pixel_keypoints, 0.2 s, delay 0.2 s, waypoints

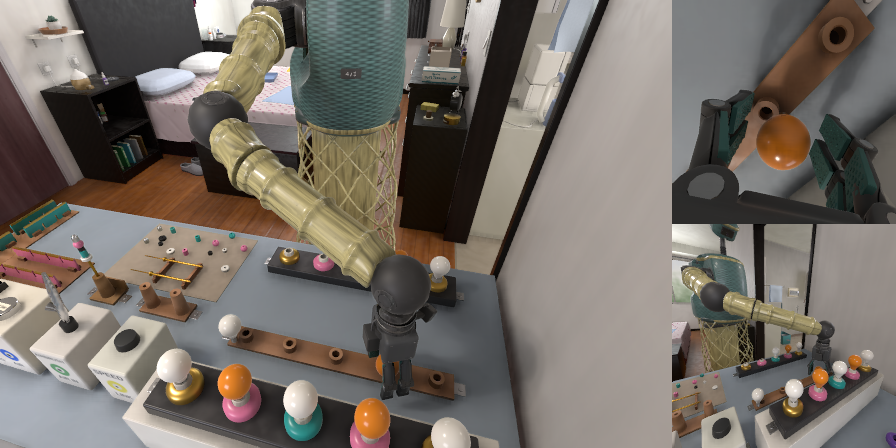R 97 273 643, 1 80 60, 19 59 -78, 72. Camera 656, -1 -79 -61

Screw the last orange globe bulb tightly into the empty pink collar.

R556656500546695480555736522
